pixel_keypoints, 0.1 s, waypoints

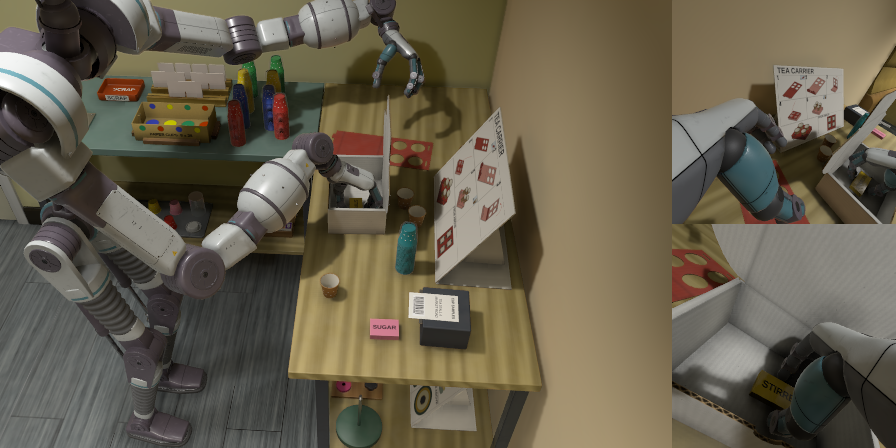R 59 -49 1839, 1 71 70, 100 0 -2, 46, tips 21 21 153, 30 87 155, 5 88 155. L 169 -407 1933, -30 95 4, -90 -30 31, 78, tips 22 -9 153, 30 -107 155, 6 -107 154. Base. Camera 1279, 0 -71 -70

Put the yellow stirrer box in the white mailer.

R519419495507468495530468495t500502500i500501500m500500500 L568235500541289499570299501t500500500i500500500m500500500 B500499500
